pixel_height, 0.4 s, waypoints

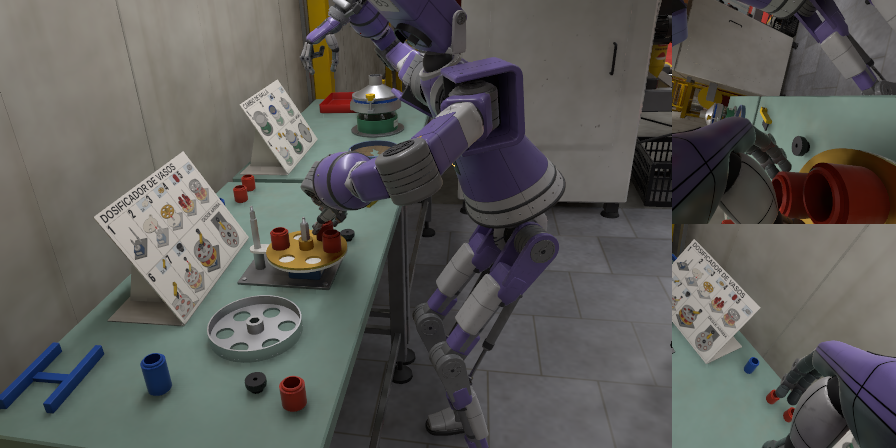R -62 290 1647, 0 100 0, -99 0 -12, 46, tips 15 16 124, 23 77 126, 7 77 125, -10 41 66. L -74 605 1260, -43 84 34, -63 0 -78, 51, tips 14 -14 125, 23 -79 125, 6 -80 126, -10 -41 62. Base. Camera 713, -3 43 90, 100 8 0

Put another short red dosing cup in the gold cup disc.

R321067423500500500499t500500500i500500500m500500500r500500500 L321199181500491499501t500501500i500500500m500500500r500501503 B500500500
